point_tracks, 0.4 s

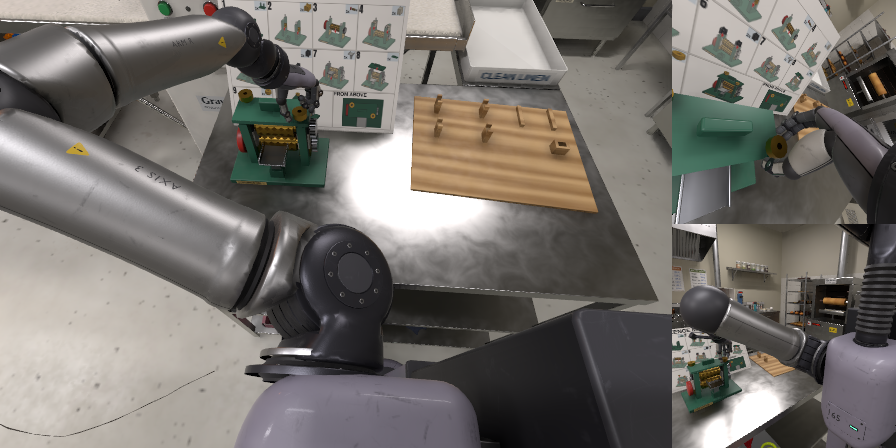R -72 -221 597, -1 51 86, 76 -55 34, 37, tips 13 15 104, 20 64 105, 5 64 105, -9 34 55. Base. Head -86 60. Camera 572, 0 -50 -87
0: (291.6, 49.1, 0.493)
1: (286.5, 116.6, 0.587)
2: (309.7, 104.3, 0.606)
3: (0.013, 0.015, 0.104)
4: (0.020, 0.064, 0.105)
5: (0.005, 0.064, 0.105)
6: (-0.009, 0.034, 0.055)
base: (0.000, 0.000, 0.000)
head: (-1.498, 1.048)

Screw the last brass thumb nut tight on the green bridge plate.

0: (291.0, 48.5, 0.492)
1: (296.6, 119.8, 0.581)
2: (300.4, 100.2, 0.610)
3: (0.012, 0.014, 0.104)
6: (-0.009, 0.034, 0.054)
